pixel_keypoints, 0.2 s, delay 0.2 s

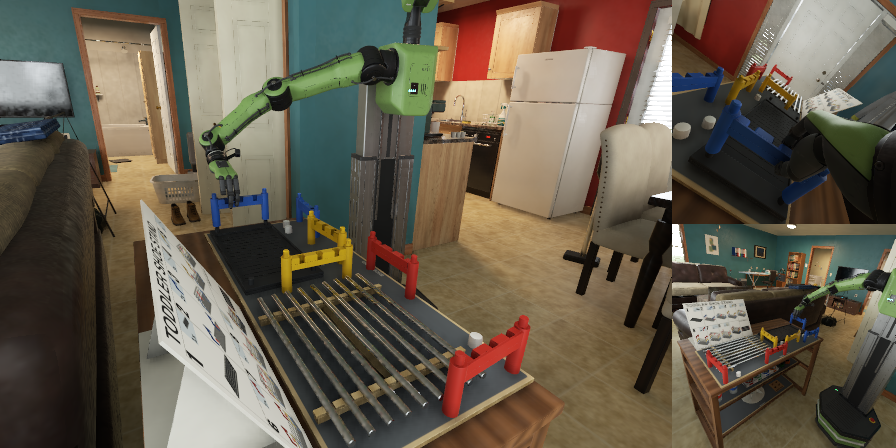R -331 -71 1122, 9 98 15, 52 9 -85, 12, tips 15 40 125, 21 68 127, 3 66 131, -10 40 66. Base. Camera 441, 3 -94 -34

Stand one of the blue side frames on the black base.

R391412502396468497398469506t501525490i499487497m501489497r500500500 B500500500
